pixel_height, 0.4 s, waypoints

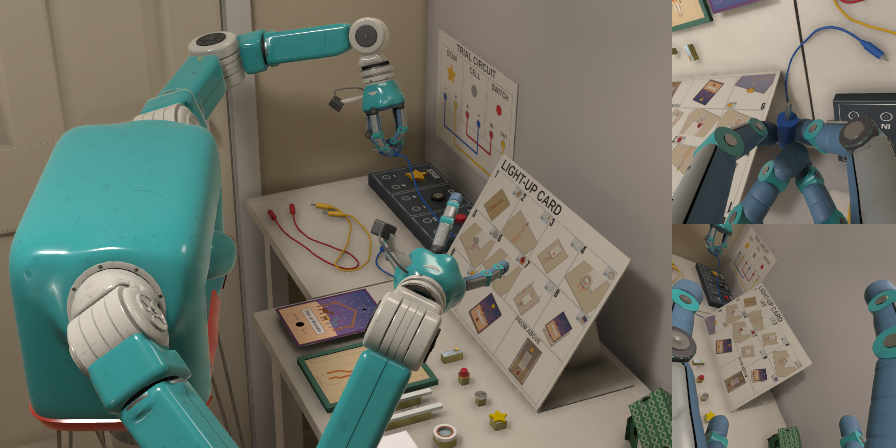R 123 727 1199, 30 11 95, 94 12 -31, 126, tips 0 -73 123, 72 0 123, 0 72 123, -72 0 123. L 90 917 1888, 20 91 -37, -77 38 51, 0, tips 0 18 122, 13 0 124, 0 10 106, -9 0 122. Base. Camera 1159, -1 50 87, 100 2 0

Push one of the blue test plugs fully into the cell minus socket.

R444252432 L382169160534544496500t500497499i498500499m500500500r502500499
